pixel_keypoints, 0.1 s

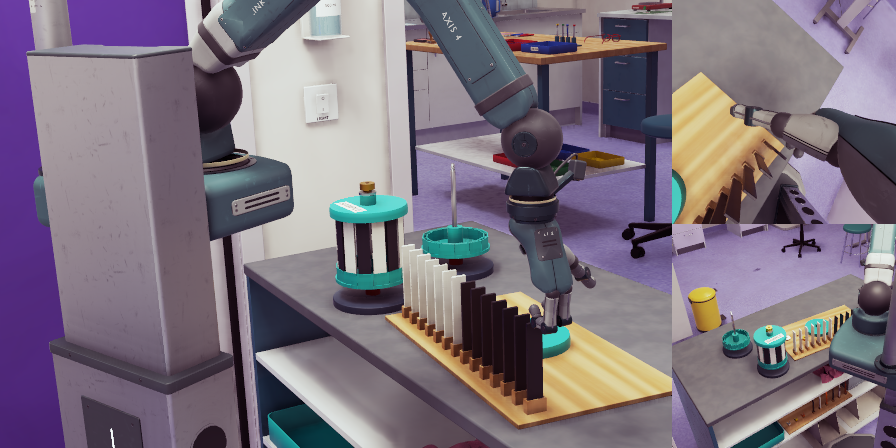R 262 110 1371, -14 64 76, 30 76 -58, 5, tips 96 44 92, 23 63 94, 4 65 99. Base. Camera 628, -6 -97 -25

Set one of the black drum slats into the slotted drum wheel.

R721538500686600504700642495t503475501i500500500m500500500 B500500500
